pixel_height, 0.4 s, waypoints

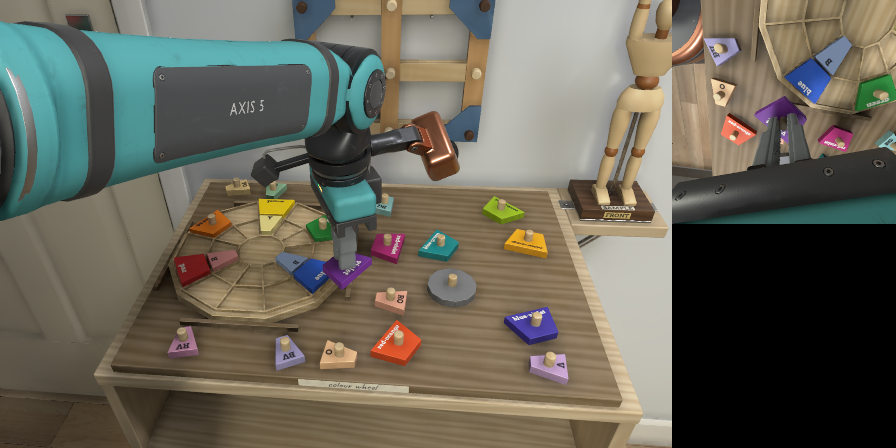R -7 442 526, 1 100 1, -30 0 95, 11. Camera 541, -2 60 80, 100 4 0

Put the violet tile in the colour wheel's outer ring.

R260260095500586501489
